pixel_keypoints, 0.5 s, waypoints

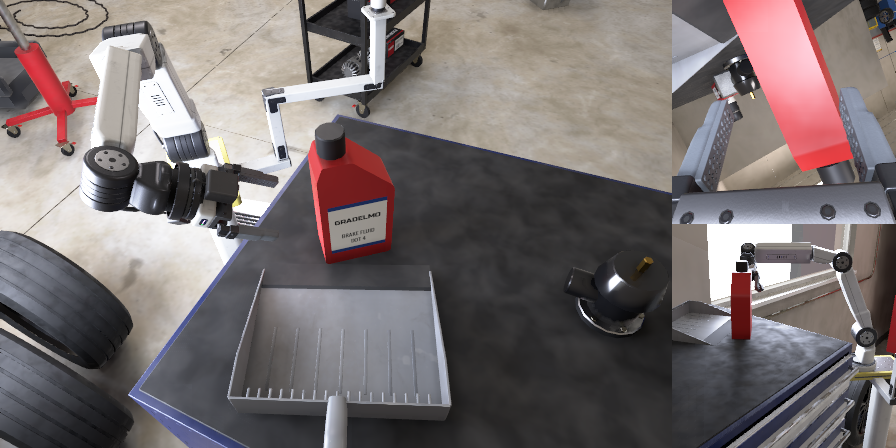R -89 -22 586, 87 15 47, -6 -92 40, 68. Camera 1805, -5 -65 -76

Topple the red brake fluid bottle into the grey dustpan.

R387463545479521526467452558
